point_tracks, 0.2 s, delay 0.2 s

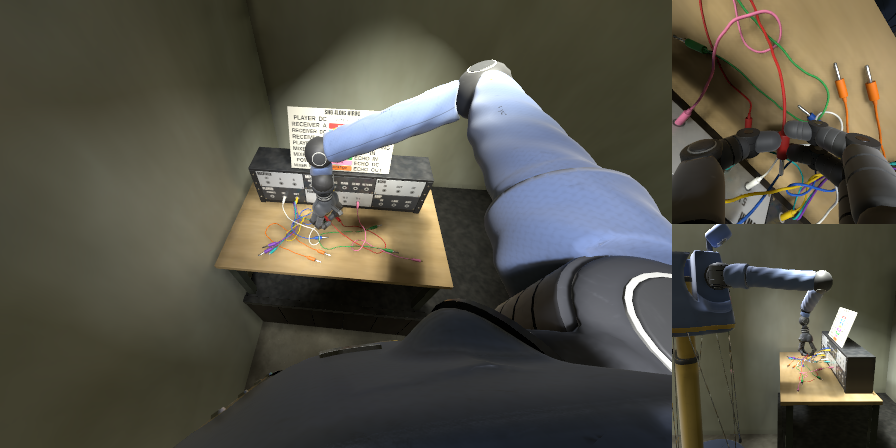R -33 -13 959, 4 50 87, -76 58 -30, 4, tips 0 -15 158, 15 9 159, -15 14 160. Head -19 53. Camera 856, 1 -60 -80
0: (325.0, 204.0, 0.854)
1: (329.4, 218.3, 0.962)
2: (325.1, 221.6, 0.955)
3: (0.000, -0.015, 0.158)
4: (0.015, 0.009, 0.159)
5: (-0.015, 0.014, 0.160)
head: (-0.330, 0.924)

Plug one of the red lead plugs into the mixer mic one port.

0: (304.4, 188.1, 0.827)
1: (315.2, 206.9, 0.925)
2: (310.6, 208.0, 0.927)
3: (0.000, 0.004, 0.146)
4: (0.015, -0.006, 0.150)
5: (-0.015, -0.002, 0.150)
head: (-0.328, 0.923)
